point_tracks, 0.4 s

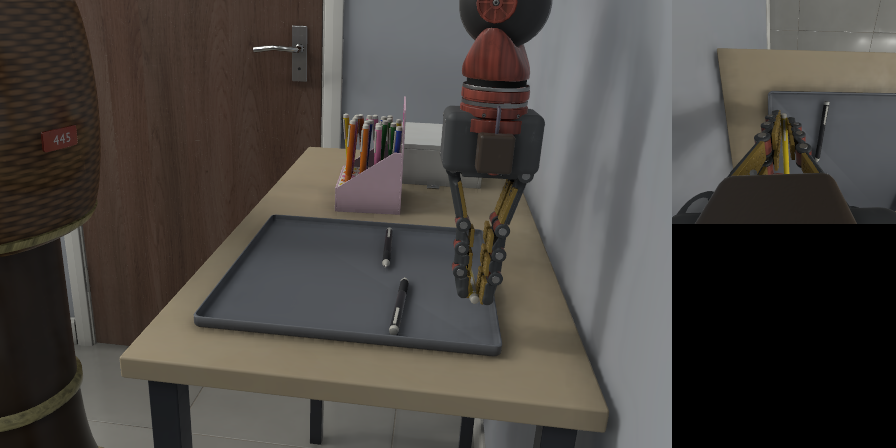R 147 59 679, -3 94 33, -100 -6 8, 9. Base. Camera 347, 2 -94 -34
0: (485.9, 168.3, 0.640)
1: (488.0, 279.2, 0.678)
2: (460.0, 277.5, 0.681)
base: (0.000, 0.000, 0.000)

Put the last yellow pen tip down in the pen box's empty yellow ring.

0: (483.8, 165.1, 0.641)
1: (481.5, 275.5, 0.680)
2: (462.1, 274.3, 0.682)
